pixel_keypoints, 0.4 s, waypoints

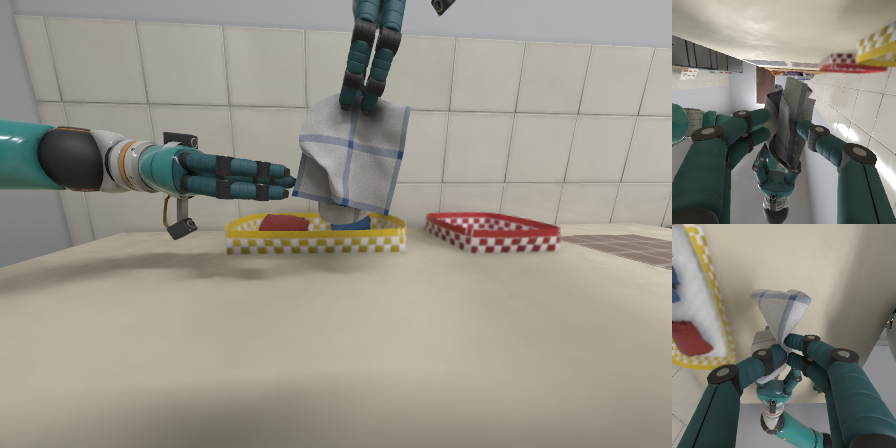R 22 -135 243, -20 96 19, 12 22 -97, 0, tips 0 -7 143, 12 8 146, -12 8 145. L -68 -51 270, 99 11 1, 1 -20 98, 28, tips 0 22 145, 12 -22 146, -12 -22 146. Base. Head -3 12. Camera 934, 0 -98 -21

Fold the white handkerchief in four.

R546130500t500509496i500493496m500492497 L365423504466434491460434511t500496499i500502499m500502499 B500500500
